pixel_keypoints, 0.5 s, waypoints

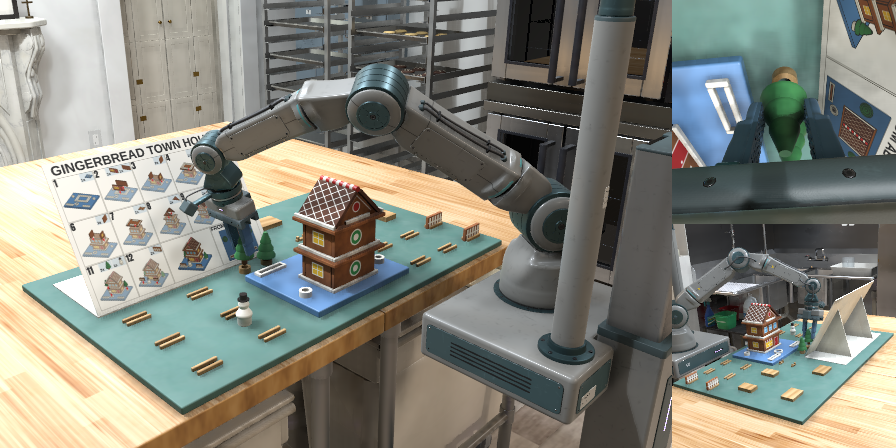R -196 47 1418, 18 83 53, -72 -26 64, 33. Base. Camera 1547, 0 -93 -37

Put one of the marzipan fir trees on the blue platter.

R407458435429540439414530437 B500500500
